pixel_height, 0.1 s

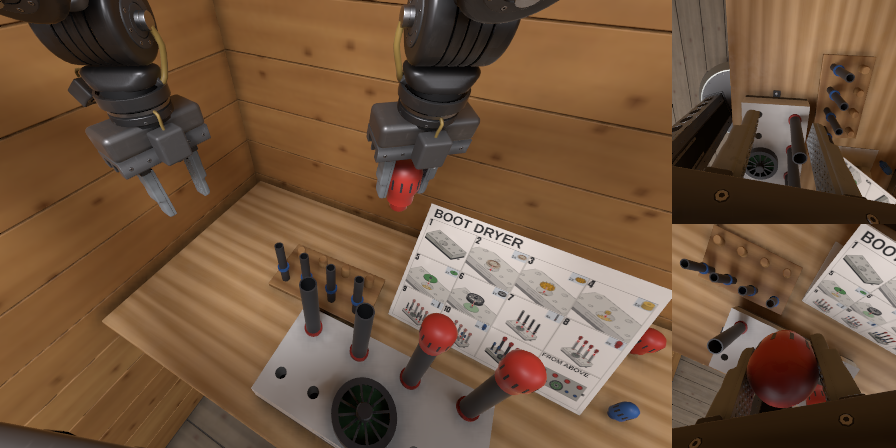R 93 262 324, -3 99 17, 98 0 19, 47. L -214 272 313, 0 100 0, 60 0 80, 44. Base. Camera 697, 0 73 69, 100 0 0

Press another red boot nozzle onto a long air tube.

R364187443500486501490 L184195424 B500500500
